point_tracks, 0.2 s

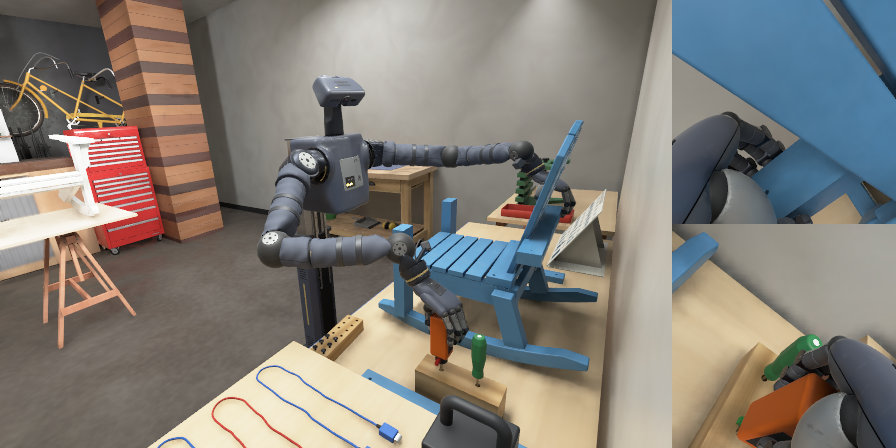R 253 252 771, 7 95 30, 77 14 -62, 39, tips 15 19 125, 21 73 126, 4 73 126, -12 73 122, -27 79 109. L 701 -38 1067, 10 95 28, -74 -12 66, 43, tips 16 -18 124, 20 -76 126, 4 -76 126, -14 -75 122, -28 -86 110. Base. Camera 664, -7 -95 -30
0: (444.0, 284.7, 0.735)
1: (430.7, 326.4, 0.789)
2: (455.2, 335.0, 0.752)
3: (0.015, 0.019, 0.125)
4: (0.021, 0.073, 0.126)
5: (0.004, 0.073, 0.126)
6: (-0.012, 0.073, 0.122)
7: (-0.027, 0.079, 0.109)
10: (554.3, 174.5, 1.034)
11: (539.6, 210.4, 1.088)
12: (562.5, 212.3, 1.046)
13: (0.016, -0.018, 0.124)
14: (0.020, -0.076, 0.126)
15: (0.004, -0.076, 0.126)
16: (-0.014, -0.075, 0.122)
17: (-0.028, -0.086, 0.110)
base: (0.000, 0.000, 0.000)

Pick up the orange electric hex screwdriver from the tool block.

0: (443.4, 284.4, 0.735)
1: (433.0, 327.1, 0.785)
2: (451.6, 333.6, 0.757)
3: (0.015, 0.026, 0.123)
4: (0.021, 0.069, 0.125)
5: (0.004, 0.072, 0.125)
6: (-0.012, 0.069, 0.122)
7: (-0.027, 0.072, 0.109)
10: (553.4, 173.3, 1.033)
11: (541.9, 209.5, 1.083)
12: (559.4, 210.8, 1.050)
13: (0.013, -0.061, 0.107)
14: (0.020, -0.047, 0.117)
15: (0.005, -0.062, 0.121)
16: (-0.013, -0.067, 0.120)
17: (-0.028, -0.088, 0.109)
